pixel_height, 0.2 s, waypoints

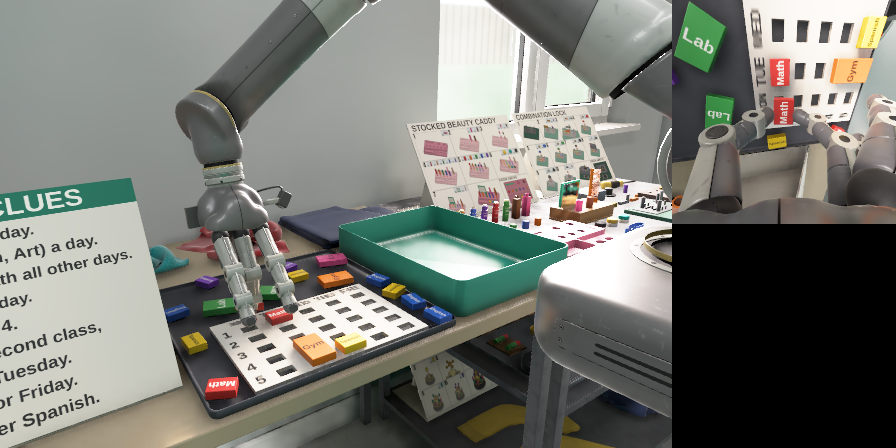R -152 315 662, 11 98 -14, 47 -18 -86, 24, tips 0 -25 176, 30 111 167, 0 22 178, -30 111 167. Base. Camera 387, -1 29 96, 100 3 0

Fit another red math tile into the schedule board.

R243297071500495501485t500503499i500500500m500495498r500500500 B500500500
